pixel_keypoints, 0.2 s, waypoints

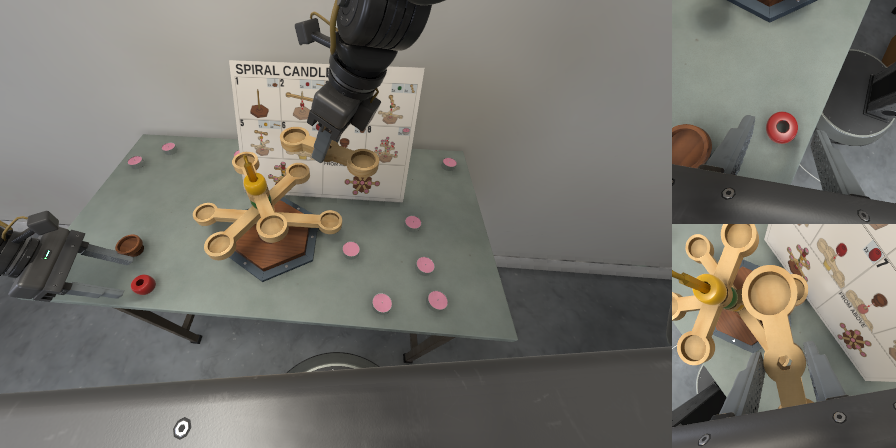R -16 -132 437, -29 41 86, 47 -73 50, 40. L -414 99 498, 56 38 73, 18 81 -56, 58. Base. Head -4 55. Camera 1269, 0 -57 -82

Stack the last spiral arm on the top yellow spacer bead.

R455231482439351491443341450 L194550499277605499288549499 B500500500 E501500
